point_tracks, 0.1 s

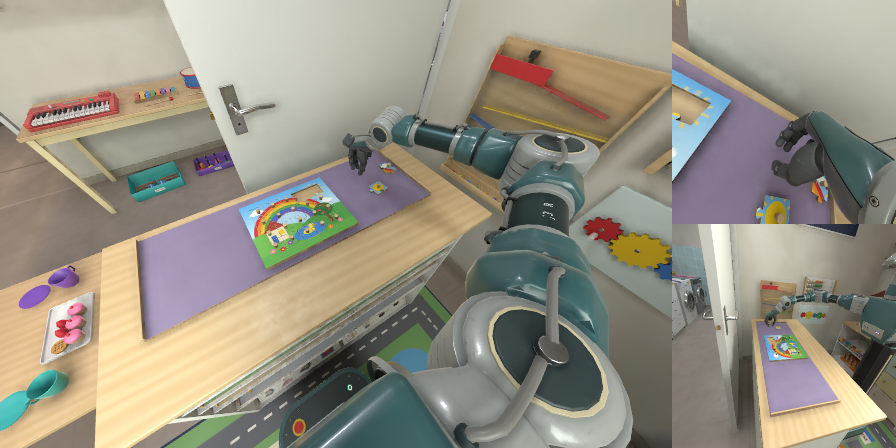R 74 -189 763, 0 63 77, -41 -71 58, 20, tips 15 29 124, 24 65 126, 6 65 125, -9 41 66, -21 39 59. Base. Camera 539, 0 -62 -78
0: (359.8, 134.5, 0.670)
1: (359.5, 171.0, 0.751)
2: (354.0, 164.3, 0.774)
3: (0.015, 0.029, 0.124)
4: (0.024, 0.065, 0.126)
5: (0.006, 0.065, 0.125)
6: (-0.009, 0.041, 0.066)
7: (-0.021, 0.039, 0.059)
base: (0.000, 0.000, 0.000)

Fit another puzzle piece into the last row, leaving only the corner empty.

0: (375.8, 130.0, 0.686)
1: (373.7, 166.2, 0.767)
2: (368.1, 159.8, 0.790)
6: (-0.009, 0.041, 0.065)
7: (-0.022, 0.040, 0.059)
